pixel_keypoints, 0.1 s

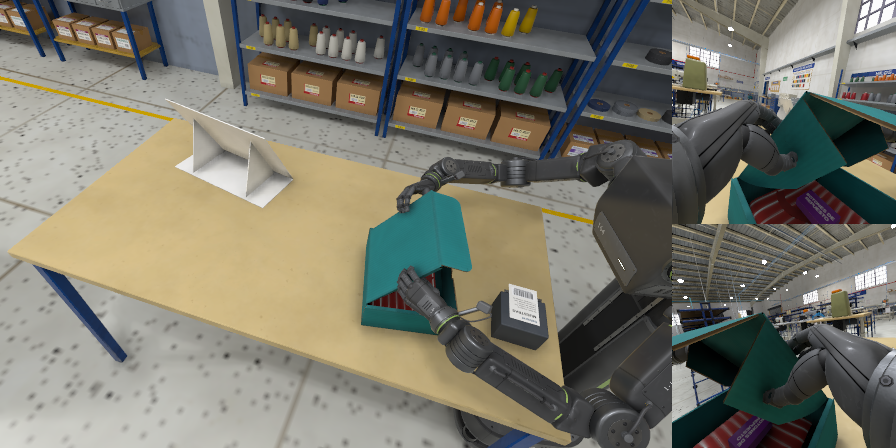R 222 -33 1025, -18 93 -31, -86 -31 -41, 54, tips 11 5 105, 18 71 105, 4 72 105, -11 71 102, -22 70 93. L 196 124 867, 3 -35 94, 82 55 18, 27, tips 12 -24 103, 18 -62 105, 3 -64 105, -10 -64 102, -23 -64 92. Base. Camera 906, 7 -69 -72

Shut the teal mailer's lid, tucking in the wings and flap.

R589436516589497514575486517t501508500i500497500m500498500r500496500l499499498 L600631526591595523581580521t501503501i500504500m500504500r500499500l500505500 B500500500
